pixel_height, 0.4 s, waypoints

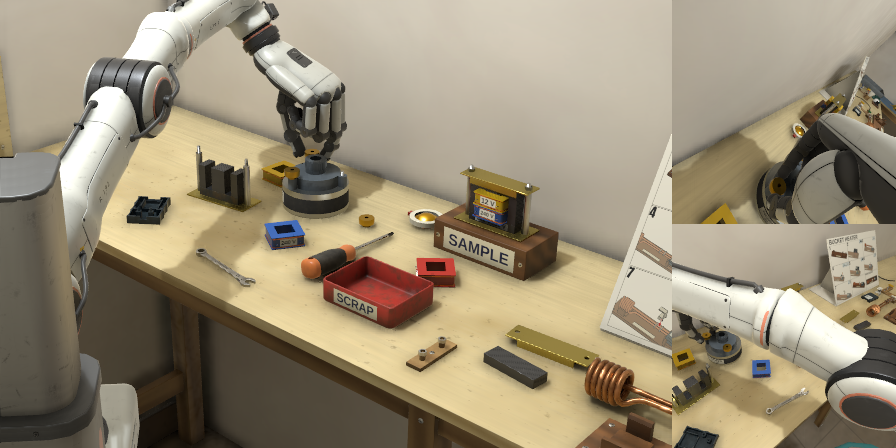R -37 714 1781, 0 100 1, 92 0 -39, 12, tips 21 42 176, 22 90 178, 9 62 105, -14 57 94, -30 55 84. Base. Camera 799, 0 43 90, 100 -1 0

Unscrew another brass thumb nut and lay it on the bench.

R312148085500486500496t500504499i501494498m500500499r500500500l500500500 B500500500
